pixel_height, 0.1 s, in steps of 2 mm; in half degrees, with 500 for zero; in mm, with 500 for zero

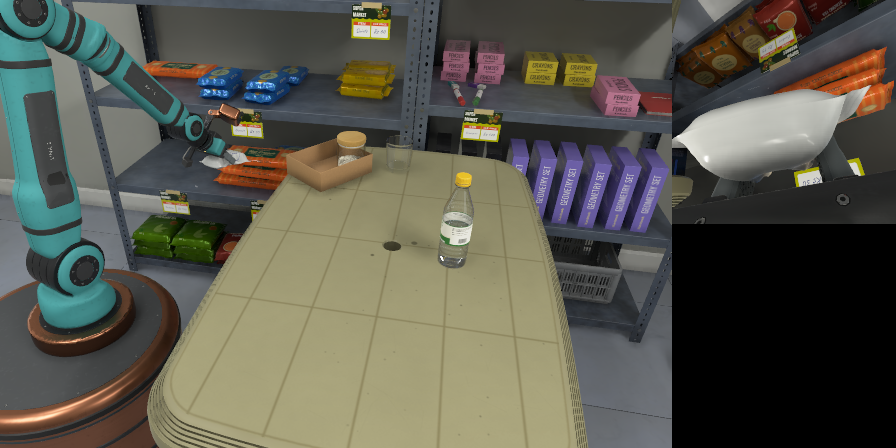R -364 720 1575, 34 73 59, -86 0 51, 45. Camera 1405, 0 53 85, 100 0 0

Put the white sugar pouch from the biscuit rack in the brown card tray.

R231137382500507500495
